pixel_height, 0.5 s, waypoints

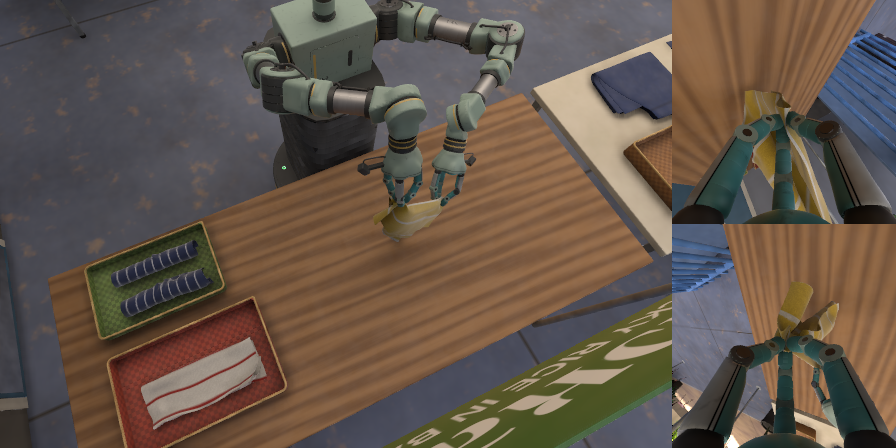R 162 840 401, 11 91 -40, 26 37 89, 3, tips 0 -7 148, 9 7 147, -8 7 147. L 308 1019 485, -13 72 -68, 87 -25 -43, 0, tips 0 9 148, 4 -5 149, -6 -5 148. Base. Camera 1203, 0 93 37, 100 -1 0

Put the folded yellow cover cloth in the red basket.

R381207341502452516510t500521488i478485484m522485484 L461178296537539450523t500477487i474517479m524515481
